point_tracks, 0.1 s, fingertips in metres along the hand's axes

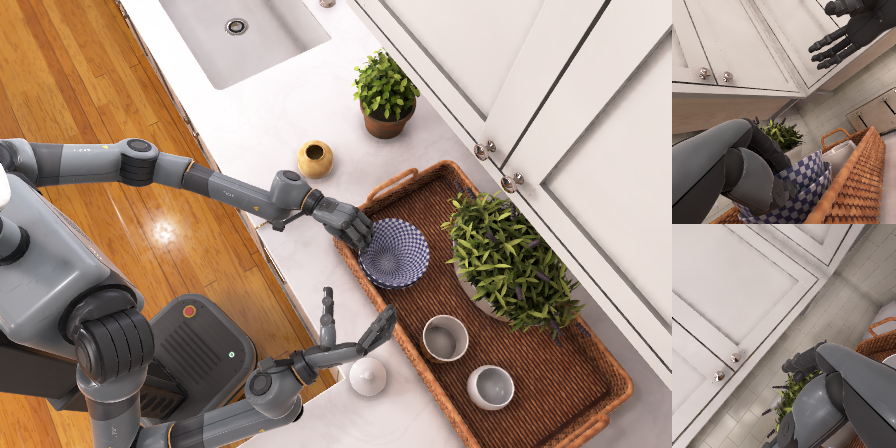R 41 143 875, 33 -90 29, 93 26 -25, 96, tips 17 -13 122, 29 106 124, 6 107 125, -18 107 121. L 57 51 1125, 62 70 37, -59 10 80, 0, tips 18 -39 123, 24 -58 125, 6 -52 125, -13 -54 121. Camera 1172, 1 -40 -92
0: (335.9, 368.1, 0.840)
1: (327.6, 292.9, 0.890)
2: (388.5, 312.0, 0.860)
3 thumb: (0.017, -0.013, 0.122)
4 index: (0.029, 0.106, 0.124)
5 middle: (0.006, 0.107, 0.125)
6 ring: (-0.018, 0.107, 0.121)
10: (327.6, 208.3, 1.081)
11: (357.1, 245.3, 1.133)
12: (362.6, 244.7, 1.117)
13 thumb: (0.018, -0.039, 0.123)
14 index: (0.024, -0.058, 0.125)
15 middle: (0.006, -0.052, 0.125)
16 ring: (-0.013, -0.054, 0.121)

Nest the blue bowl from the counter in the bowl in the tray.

0: (336.1, 368.1, 0.841)
1: (327.8, 292.9, 0.890)
2: (388.6, 312.1, 0.860)
10: (327.5, 208.4, 1.081)
11: (357.0, 245.3, 1.134)
12: (362.8, 244.7, 1.117)
13 thumb: (0.018, -0.037, 0.122)
14 index: (0.024, -0.059, 0.124)
15 middle: (0.006, -0.053, 0.124)
16 ring: (-0.013, -0.056, 0.121)
